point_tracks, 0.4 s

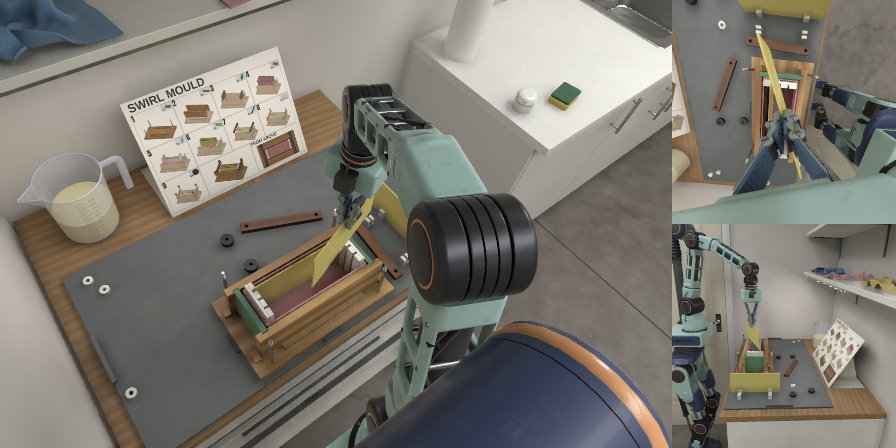R 23 -12 948, -8 57 82, 84 48 -25, 2. Base. Camera 1052, 8 -57 -82
0: (354.3, 176.7, 0.850)
1: (342.4, 214.1, 0.951)
2: (352.0, 219.4, 0.946)
base: (0.000, 0.000, 0.000)

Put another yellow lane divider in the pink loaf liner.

0: (320.4, 203.6, 0.826)
1: (313.7, 238.5, 0.928)
2: (320.2, 245.8, 0.920)
